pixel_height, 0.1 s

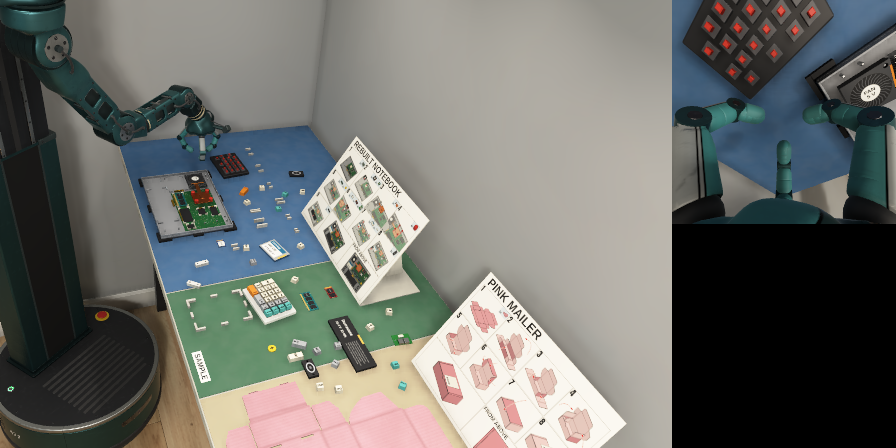R -306 1096 1723, 0 100 0, -68 1 -73, 47, tips 0 -32 137, 27 16 136, -28 16 137. Base. Camera 1139, 8 61 79, 99 -14 0

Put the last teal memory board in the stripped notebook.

R199154043500500500501t500500500i500500500m500500500 B500500443
